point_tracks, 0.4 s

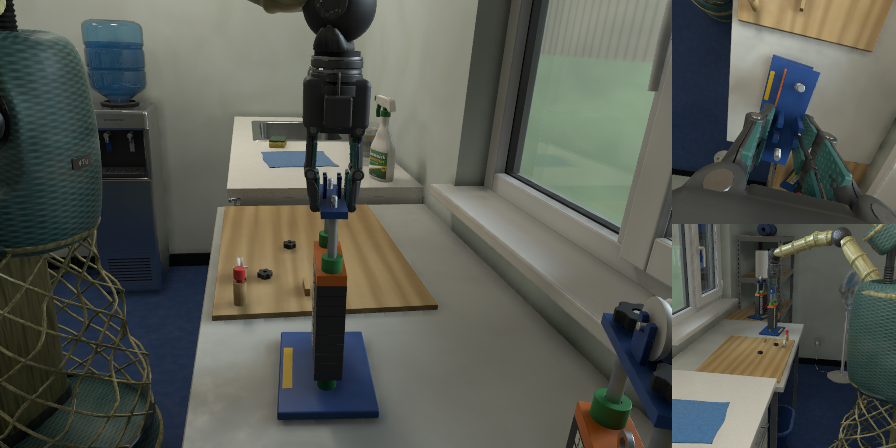R -5 -41 668, -4 94 34, 100 1 8, 34. Base. Camera 494, 4 -94 -35
0: (334.7, 99.6, 0.627)
1: (311.1, 192.1, 0.666)
2: (351.4, 192.7, 0.670)
base: (0.000, 0.000, 0.000)

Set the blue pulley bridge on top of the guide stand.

0: (333.9, 100.9, 0.627)
1: (305.8, 193.4, 0.666)
2: (356.8, 193.7, 0.671)
